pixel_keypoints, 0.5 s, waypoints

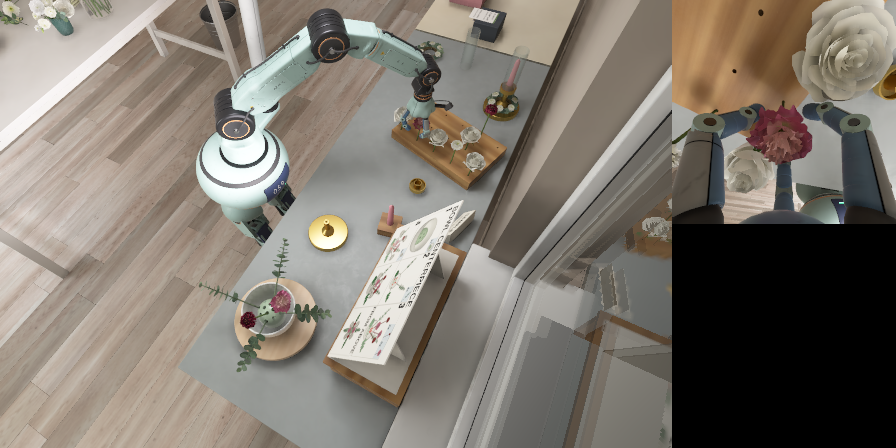R 295 -344 1476, 7 50 86, -67 67 -33, 49, tips 0 -33 146, 28 16 147, -28 16 147. Base. Camera 1236, -7 -50 -87

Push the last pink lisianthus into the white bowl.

R584322507585352505576366508t500505500i493496500m506497500
